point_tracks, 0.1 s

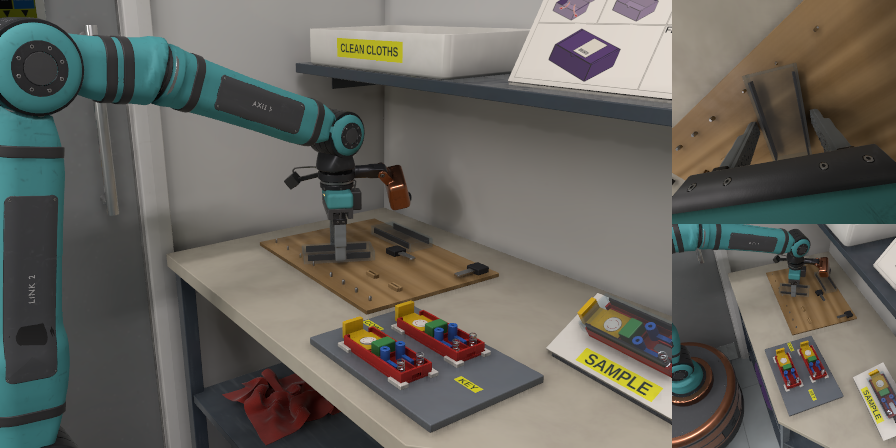R 4 45 1332, 2 95 31, -12 -30 95, 71. Camera 482, -2 -95 -31
0: (335.9, 186.2, 1.296)
1: (339.9, 254.2, 1.289)
2: (334.4, 238.5, 1.375)

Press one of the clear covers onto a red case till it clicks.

0: (335.7, 186.7, 1.296)
1: (339.7, 254.7, 1.289)
2: (334.2, 239.0, 1.376)
